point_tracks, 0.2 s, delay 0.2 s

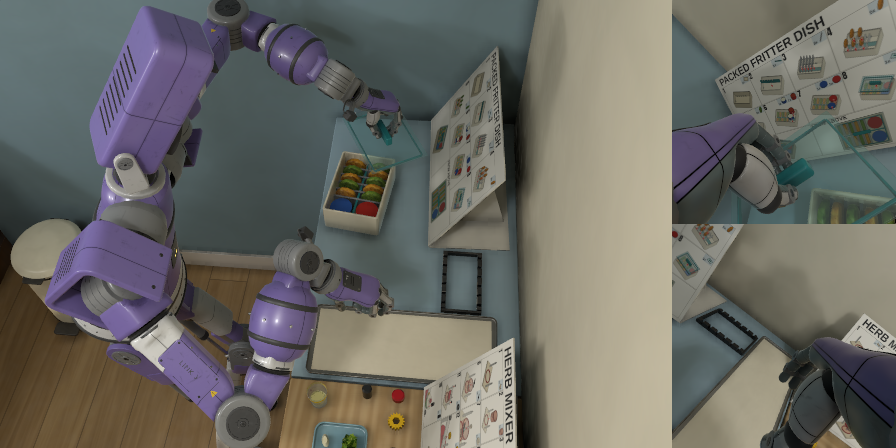R 52 165 1376, 7 58 81, 100 1 -9, 63, tips 15 8 125, 23 86 125, 6 85 126, -10 40 66. L 115 -219 1643, 8 58 81, -94 32 -14, 12, tips 15 -33 124, 24 -60 125, 6 -60 125, -10 -43 55. Base. Camera 1395, -8 -58 -81
0: (358.3, 274.3, 1.279)
1: (340.2, 305.2, 1.380)
2: (381.6, 306.0, 1.372)
3: (0.015, 0.008, 0.125)
4: (0.023, 0.086, 0.125)
5: (0.006, 0.085, 0.126)
6: (-0.010, 0.040, 0.066)
10: (382.2, 94.2, 1.545)
11: (377.1, 133.0, 1.640)
12: (389.4, 129.0, 1.645)
13: (0.015, -0.033, 0.124)
14: (0.024, -0.060, 0.125)
15: (0.006, -0.060, 0.125)
16: (-0.010, -0.043, 0.055)
base: (0.000, 0.000, 0.000)

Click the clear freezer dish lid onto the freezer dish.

0: (358.3, 274.3, 1.279)
1: (340.1, 305.2, 1.380)
2: (381.7, 306.0, 1.372)
3: (0.015, 0.007, 0.125)
10: (360.6, 128.5, 1.556)
11: (358.6, 163.0, 1.654)
12: (366.9, 163.5, 1.652)
13: (0.016, -0.043, 0.121)
14: (0.023, -0.054, 0.123)
15: (0.006, -0.056, 0.123)
16: (-0.010, -0.042, 0.056)
